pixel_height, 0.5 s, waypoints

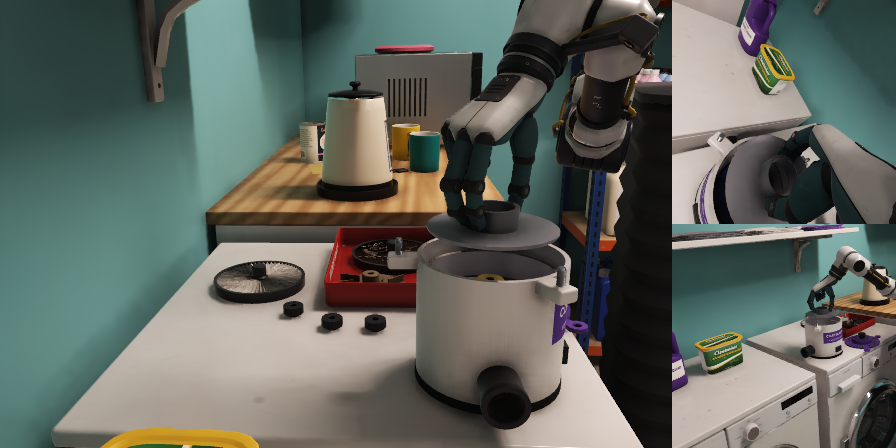R 157 161 584, 0 100 0, -82 0 -57, 47, tips 15 16 124, 23 77 125, 7 78 125, -10 43 56, -22 41 51. Base. Camera 354, -1 28 96, 100 3 0

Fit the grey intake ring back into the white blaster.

R492243156500500500485t501520496i499489498m500490497r500500500l500500500 B500500500
